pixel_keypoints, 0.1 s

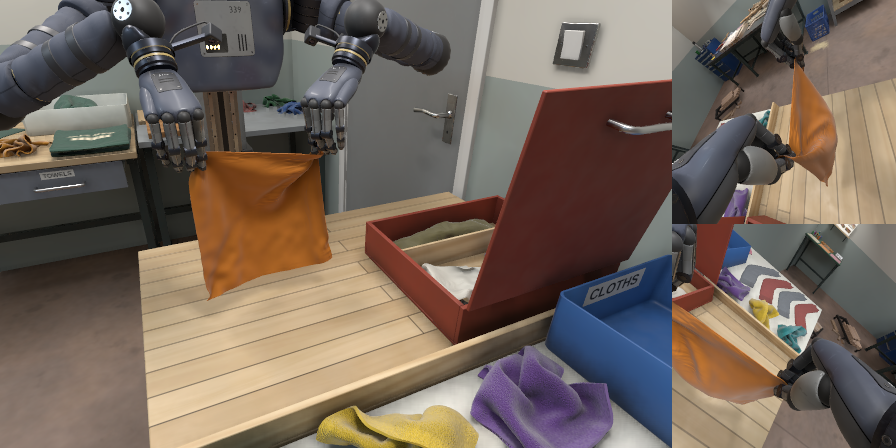R -217 -97 638, 5 87 50, 53 40 -75, 0, tips 15 42 124, 21 51 126, 4 47 125, -12 47 122, -28 49 109. L -26 -136 719, -2 89 46, 57 -37 73, 0, tips 16 -47 123, 23 -55 127, 4 -45 125, -12 -47 121, -28 -49 109. Base. Camera 1304, 1 -89 -46

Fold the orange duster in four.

R344293470361413473365418472t505536479i498477489m500490494r500500500 L491279473493387474487392473t504469482i496526488m502509495r500500500l500500500 B500500500
